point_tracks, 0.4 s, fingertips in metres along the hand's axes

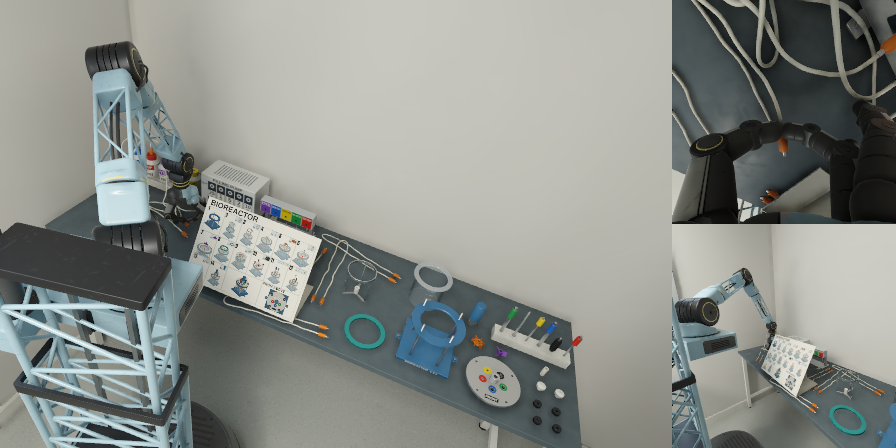R -588 -10 1726, -12 76 64, 92 -15 35, 0, tips 0 -14 158, 30 97 175, 0 7 161, -30 100 174. Base. Camera 2015, 17 -76 -62
0: (182.1, 196.0, 1.649)
1: (182.6, 220.8, 1.723)
2: (188.0, 220.0, 1.730)
3 thumb: (0.000, -0.014, 0.158)
4 index: (0.030, 0.097, 0.175)
5 middle: (0.000, 0.007, 0.161)
6 ring: (-0.030, 0.100, 0.174)
base: (0.000, 0.000, 0.000)

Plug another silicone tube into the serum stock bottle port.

0: (179.6, 183.6, 1.620)
1: (182.5, 209.3, 1.695)
2: (187.6, 207.8, 1.704)
3 thumb: (0.000, -0.003, 0.151)
4 index: (0.030, 0.095, 0.176)
5 middle: (0.000, -0.012, 0.148)
6 ring: (-0.030, 0.097, 0.176)
